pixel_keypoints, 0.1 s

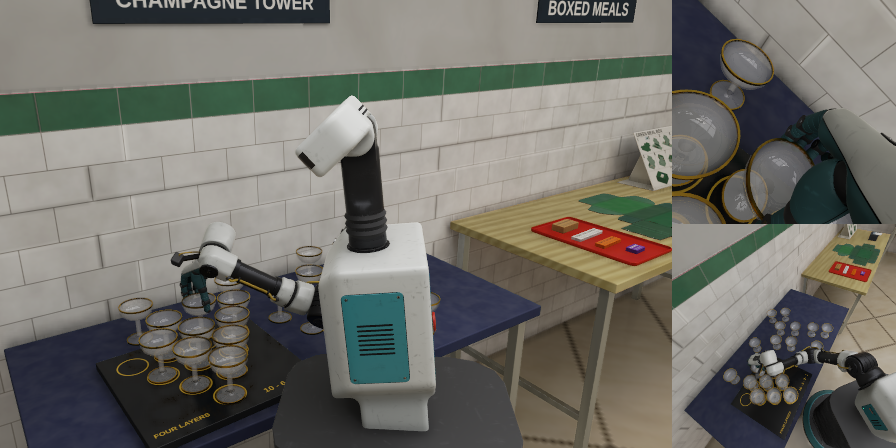R -363 202 1499, 0 94 33, -68 -24 69, 79, tips 13 0 126, 22 93 126, 5 95 125, -13 91 121, -28 93 108. Base. Camera 825, 0 -94 -33

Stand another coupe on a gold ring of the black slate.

R358557499370629502354612496t501533500i498477500m501489499r501494500l500500500 B500500500
